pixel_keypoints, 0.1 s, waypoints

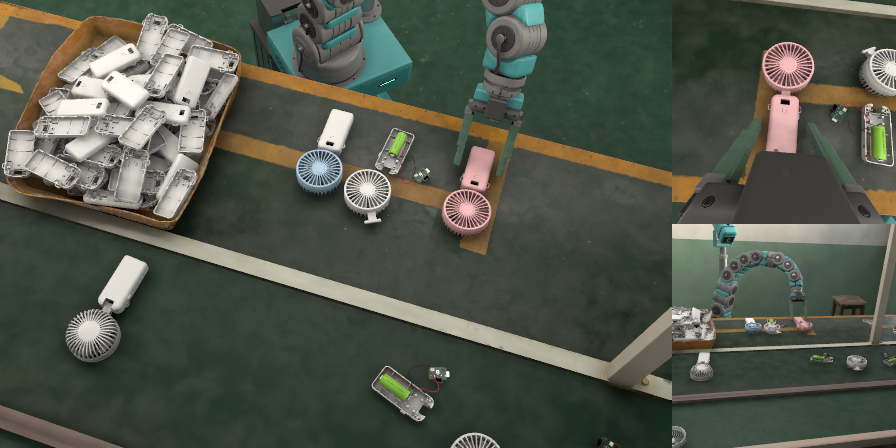R 258 -109 1337, -17 85 49, -95 -27 15, 66. Camera 1922, -1 -46 -89

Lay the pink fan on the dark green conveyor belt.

R659318503665420503618402503
